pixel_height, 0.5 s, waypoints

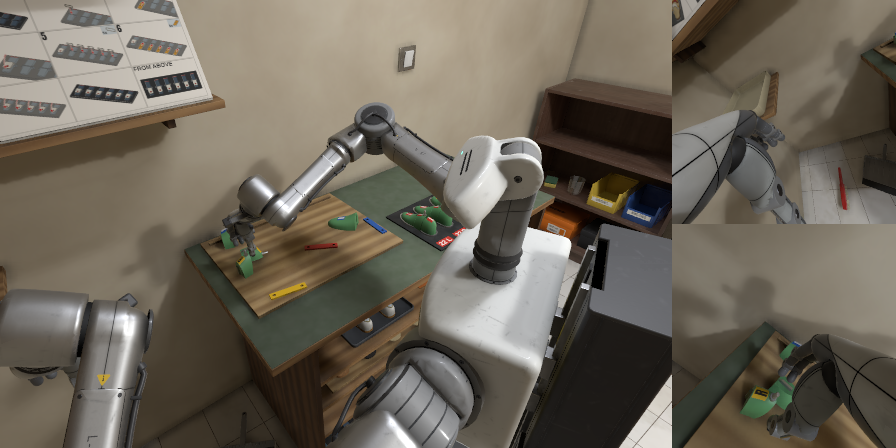R -273 656 877, 2 100 0, -63 1 77, 55, tips 13 15 134, 25 86 135, 7 86 135, -11 43 71. L -396 512 351, 0 100 0, 84 0 -54, 104, tips 9 10 133, 25 -112 135, 7 -113 135, -11 -113 131. Base. Camera 761, -1 56 83, 100 3 0

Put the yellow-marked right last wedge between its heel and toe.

R239248099499496502499t500500500i500500500m500500500r500500499 L077384250 B500500500
